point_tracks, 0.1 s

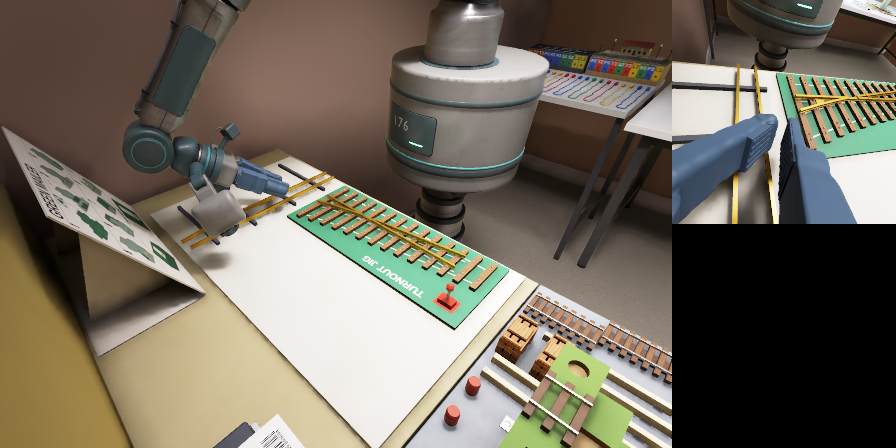R -113 -73 740, 79 23 57, 38 53 -75, 9. Base. Camera 1126, -2 -80 -60
0: (222.6, 169.0, 0.672)
1: (277.7, 184.2, 0.751)
2: (281.4, 190.7, 0.729)
base: (0.000, 0.000, 0.000)

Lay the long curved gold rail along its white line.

0: (214.5, 172.0, 0.665)
1: (267.1, 183.3, 0.755)
2: (273.0, 189.3, 0.735)
